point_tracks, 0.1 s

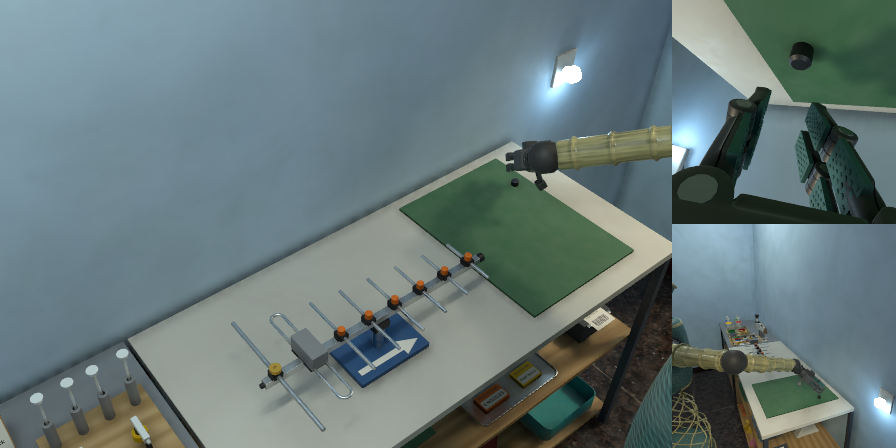R 512 -175 2209, -7 -3 100, -100 6 -6, 36. Base. Camera 2231, 0 -75 -67
0: (530.5, 158.5, 2.089)
1: (526.9, 160.1, 2.211)
2: (507.3, 161.3, 2.207)
base: (0.000, 0.000, 0.000)

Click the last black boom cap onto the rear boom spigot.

0: (530.3, 159.9, 2.093)
1: (526.7, 161.5, 2.214)
2: (507.1, 162.6, 2.211)
